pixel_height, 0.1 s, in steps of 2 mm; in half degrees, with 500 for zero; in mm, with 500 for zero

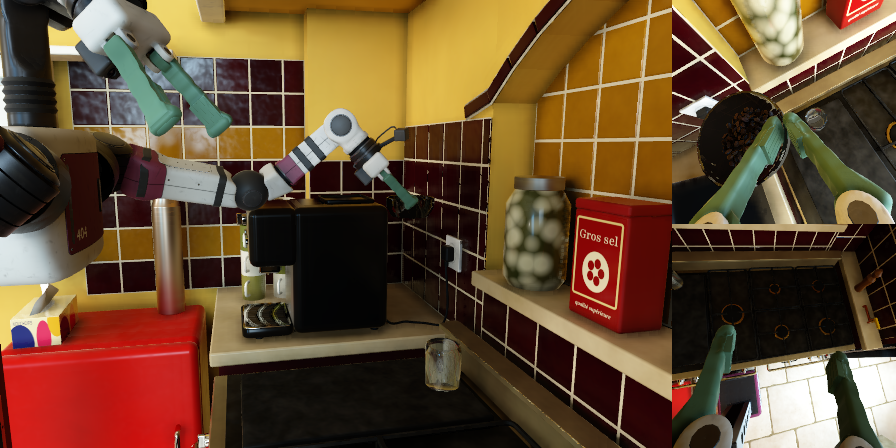R -137 -25 482, 61 79 -10, -17 0 -99, 100. L 152 114 1021, 69 73 0, -5 4 -100, 1. Camera 1409, 0 16 99, 100 0 0

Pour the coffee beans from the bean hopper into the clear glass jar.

R191118717500500500500 L419214635500509499499
